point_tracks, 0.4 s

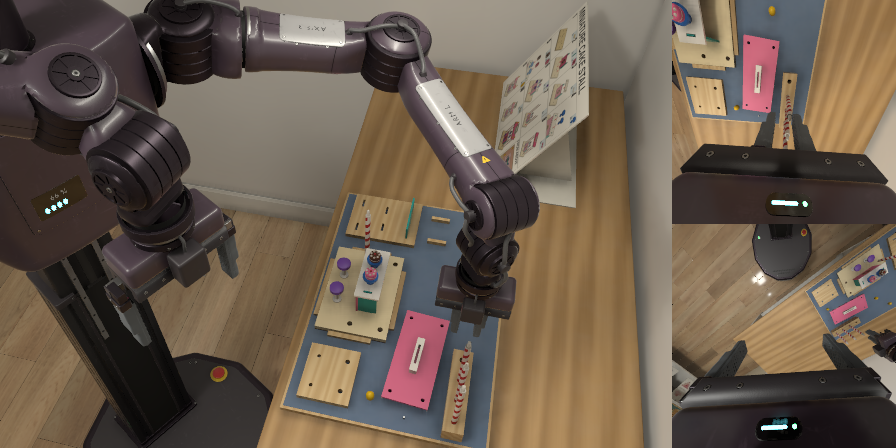R -163 81 716, 2 65 76, 70 -55 46, 110. L 209 164 1051, 2 65 76, 97 17 -17, 24. Base. Camera 1114, -2 -65 -76
0: (161.3, 226.6, 0.624)
1: (135.8, 334.9, 0.686)
2: (231.2, 262.6, 0.745)
10: (476.6, 281.6, 0.959)
11: (479.2, 327.6, 1.047)
12: (451.7, 322.2, 1.054)
base: (0.000, 0.000, 0.000)

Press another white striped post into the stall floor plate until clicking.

0: (161.1, 226.0, 0.625)
1: (135.6, 334.2, 0.686)
2: (231.0, 262.0, 0.746)
10: (481.4, 291.8, 0.958)
11: (484.1, 337.1, 1.045)
12: (456.5, 331.7, 1.053)
